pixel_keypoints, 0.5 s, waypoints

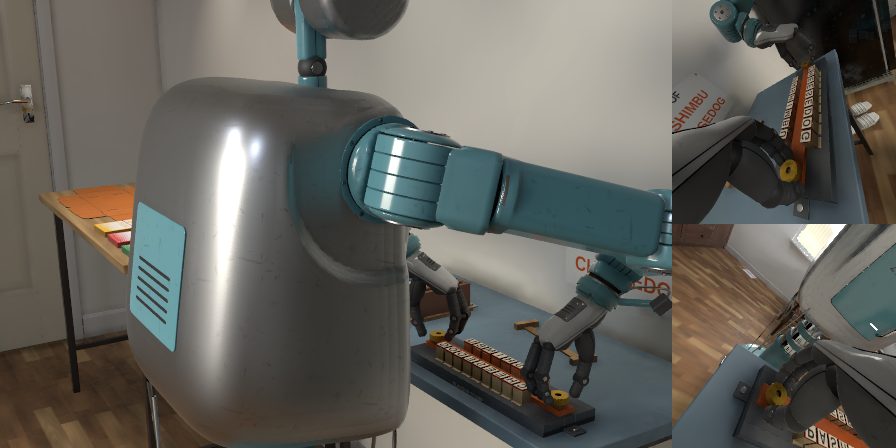R 323 241 1235, 0 97 24, -95 7 -29, 33, tips 15 23 124, 24 71 125, 6 71 125. L 173 184 1479, 4 97 23, -92 -5 39, 33, tips 15 -23 124, 24 -71 125, 7 -71 125. Base. Camera 589, -3 -97 -24

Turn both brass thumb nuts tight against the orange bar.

R725630502722739510720757489t500505500i500498500m500495500 L598559500591663487609653516t500495500i500504500m500505500 B500501500
